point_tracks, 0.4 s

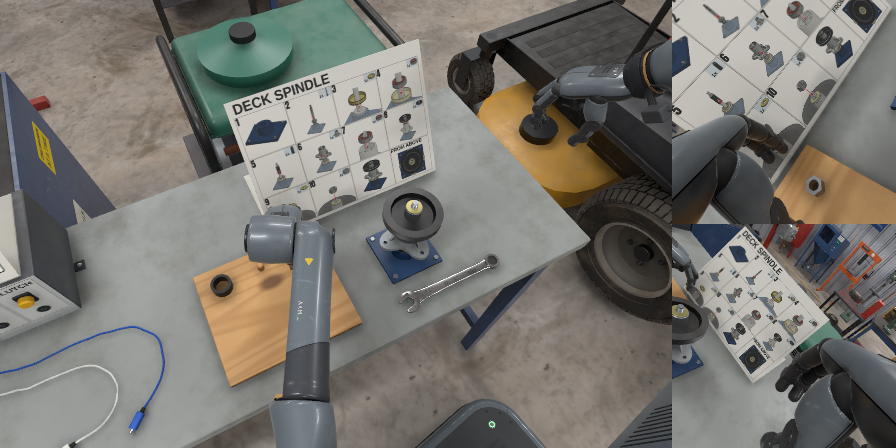R 372 -159 723, 1 52 86, -73 -58 36, 44, tips 17 17 123, 26 77 125, 6 77 125, -13 40 67. L -87 39 875, 0 54 84, 4 84 -54, 81, tips 17 0 124, 28 -98 125, 6 -98 124, -13 -40 67. Base. Camera 822, -1 -52 -85
0: (592.6, 69.2, 0.621)
1: (574.4, 137.8, 0.712)
2: (539.7, 118.6, 0.735)
3: (0.017, 0.017, 0.123)
4: (0.026, 0.077, 0.125)
5: (0.006, 0.077, 0.125)
6: (-0.013, 0.040, 0.067)
10: (286.5, 208.6, 0.774)
11: (291.9, 264.3, 0.848)
12: (292.5, 221.2, 0.903)
13: (0.017, 0.000, 0.124)
14: (0.028, -0.098, 0.125)
15: (0.006, -0.098, 0.124)
16: (-0.013, -0.040, 0.067)
base: (0.000, 0.000, 0.000)

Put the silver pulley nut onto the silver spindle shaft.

0: (592.6, 69.2, 0.621)
1: (574.3, 137.7, 0.712)
2: (539.8, 118.7, 0.735)
4: (0.026, 0.076, 0.125)
6: (-0.013, 0.040, 0.066)
10: (293.6, 210.7, 0.782)
11: (299.0, 256.7, 0.867)
12: (298.8, 230.7, 0.900)
13: (0.017, -0.021, 0.124)
14: (0.026, -0.077, 0.124)
15: (0.006, -0.078, 0.124)
16: (-0.013, -0.040, 0.066)
